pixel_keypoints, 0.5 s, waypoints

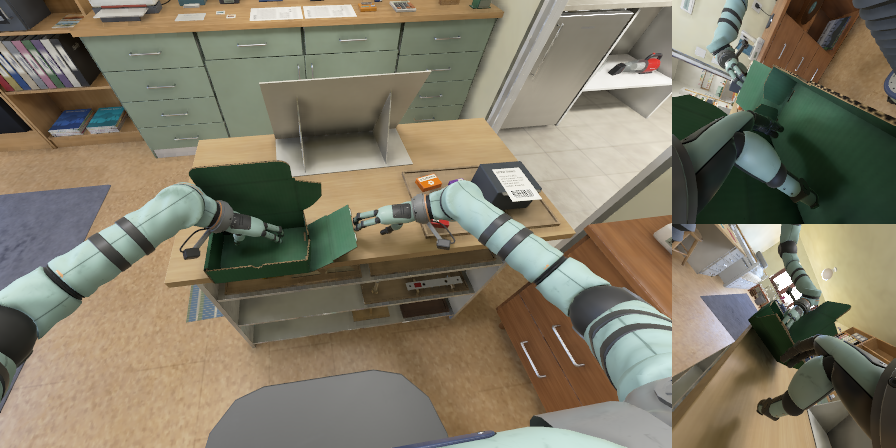R 84 12 677, -44 36 82, -90 -19 -39, 60, tips 13 4 104, 18 75 105, 3 77 105. L -184 40 673, -2 40 92, -99 8 -6, 81, tips 13 11 103, 18 -89 104, 3 -90 105. Base. Head -8 50. Camera 1451, 1 -61 -80

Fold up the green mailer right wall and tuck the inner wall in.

R566477512547510509522502514t500500500i500500500m500498500 L408500528400533523441527524t500500500i500500500m500500500 E500500
